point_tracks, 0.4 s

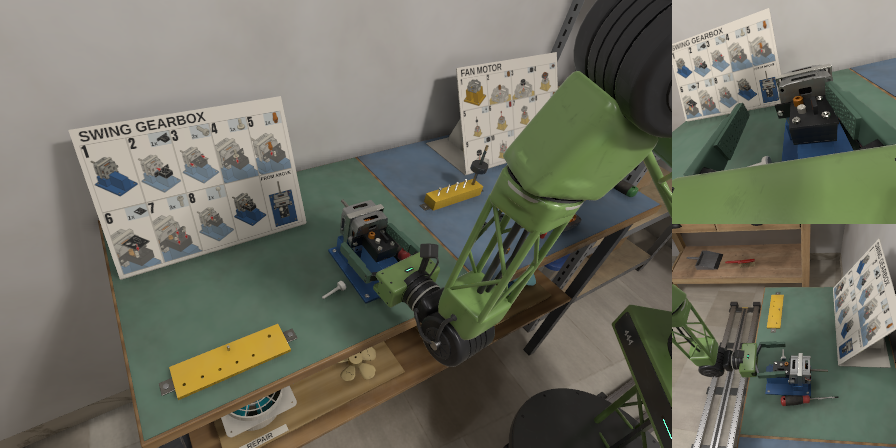R 67 32 814, -55 -60 59, 83 -32 45, 104. Base. Camera 680, 8 -74 -67
0: (408.0, 280.2, 0.743)
1: (343.0, 250.2, 0.786)
2: (392.8, 228.9, 0.841)
base: (0.000, 0.000, 0.000)

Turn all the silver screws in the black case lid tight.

0: (407.4, 276.4, 0.750)
1: (340.4, 250.6, 0.785)
2: (387.0, 226.2, 0.846)
